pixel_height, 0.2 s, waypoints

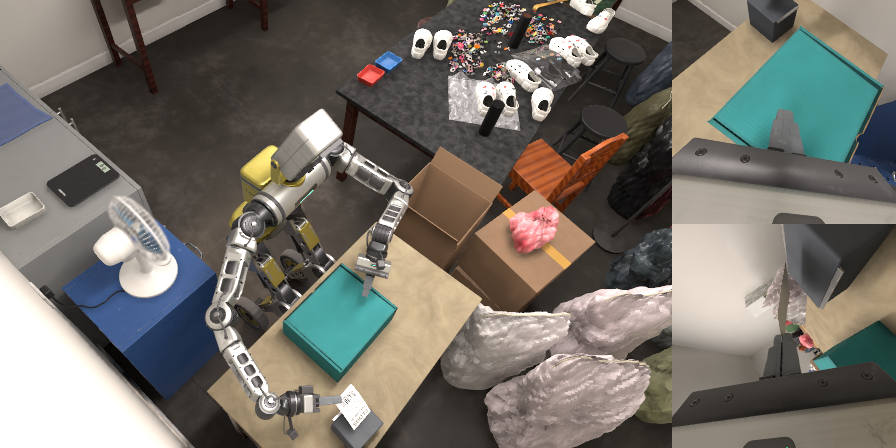R 132 1406 316, 95 27 16, -30 92 27, 0. L 226 1386 655, -17 75 -64, -97 0 26, 0. Base. Camera 1576, 8 83 55, 100 -9 0

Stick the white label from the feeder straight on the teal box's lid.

R337388205514496515501 L364291190500500500500 B500500500
